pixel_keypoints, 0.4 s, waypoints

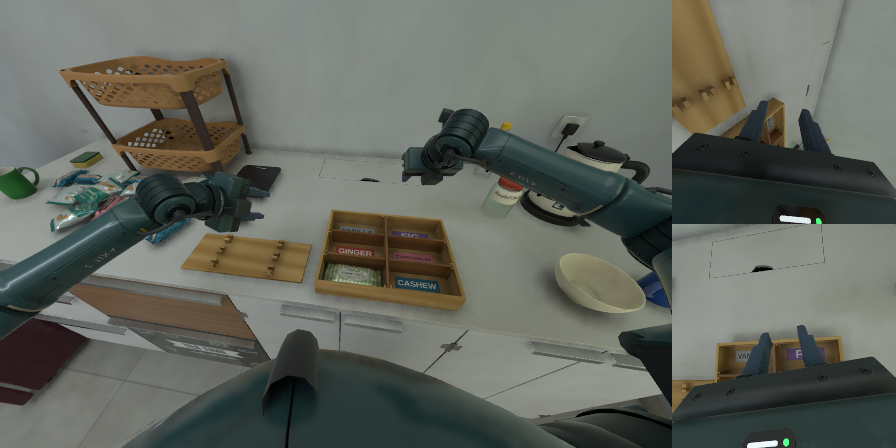R 200 -120 569, -1 11 99, 100 0 1, 37. L -181 -46 539, 38 -4 92, 31 -94 -17, 44. Base. Head -8 44. Camera 1434, 0 -72 -69

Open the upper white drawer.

R599400500 L381466501428454502421487500 B503512503
